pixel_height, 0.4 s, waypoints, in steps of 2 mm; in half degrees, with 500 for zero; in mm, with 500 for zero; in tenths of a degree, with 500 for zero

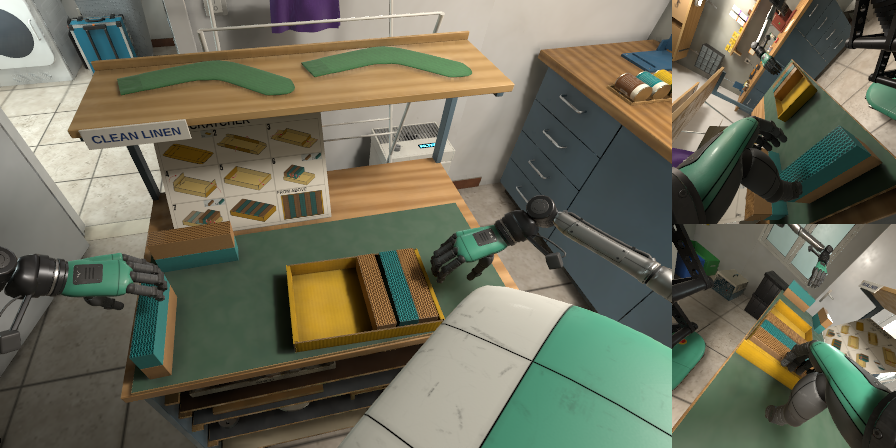R 271 703 484, -21 98 -2, -96 -21 -17, 64, tips 15 7 125, 21 86 125, 4 86 125, -13 87 122, -28 89 109. L -365 621 372, 11 96 26, -96 17 -21, 64, tips 15 -7 125, 21 -86 125, 4 -86 125, -13 -87 122, -27 -89 109. Base. Camera 1643, 0 74 67, 100 -1 0

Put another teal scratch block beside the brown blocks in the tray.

R454276468500500499501t500500500i500500500m500500500r500500500l500499500 L139301506500500500494t500496500i500505500m500505500r500505500l500506500 B500500500
